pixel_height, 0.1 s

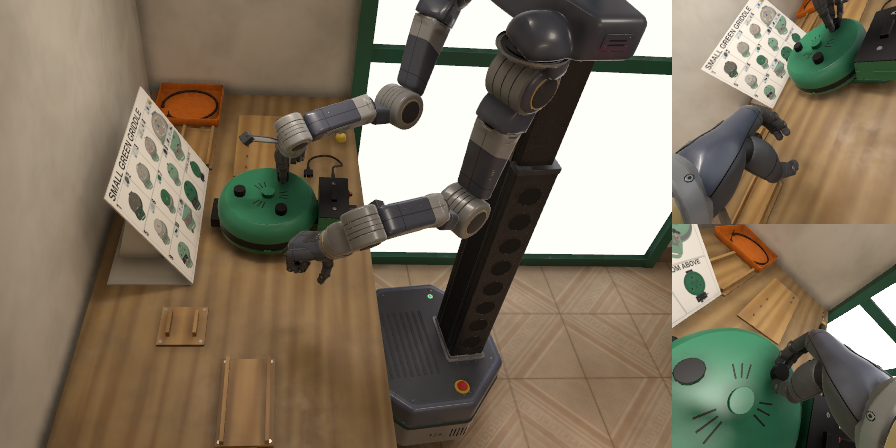R -57 968 1181, -1 100 0, -8 0 100, 20, tips 15 27 124, 24 62 126, 6 63 125, -10 42 56, -22 42 51. L 20 929 823, 0 100 0, 82 0 -57, 41, tips 15 -19 125, 24 -74 125, 6 -75 125, -10 -40 66, -21 -39 59. Base. Camera 1092, 5 69 72, 100 -8 0

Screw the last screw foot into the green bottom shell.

R282173124500498499499t500499500i500501500m500501500r500499500l500499501 L309271163500500500501t500500500i500500500m500500501r500500500l500500500 B500500500
